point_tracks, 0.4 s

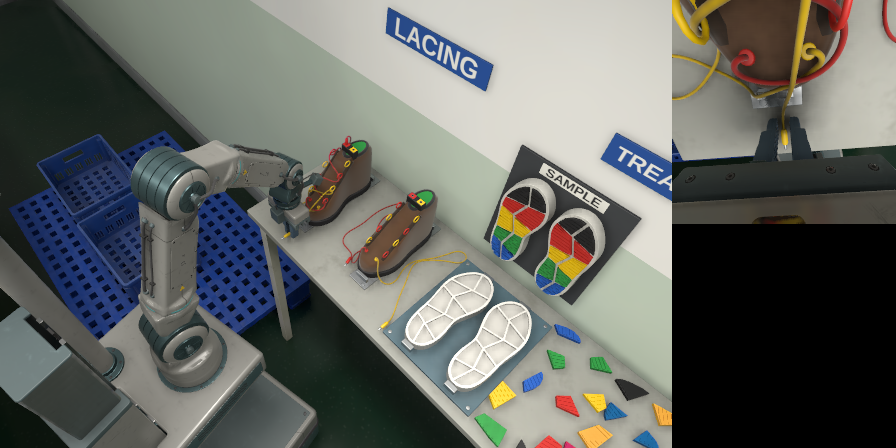R -117 17 1276, 1 61 79, 66 59 -46, 14. Camera 1034, 0 -61 -79
0: (286.8, 199.9, 1.181)
1: (286.7, 225.7, 1.283)
2: (294.6, 233.3, 1.268)

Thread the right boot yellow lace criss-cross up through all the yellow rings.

0: (284.3, 196.6, 1.169)
1: (287.6, 224.1, 1.269)
2: (292.4, 228.6, 1.260)
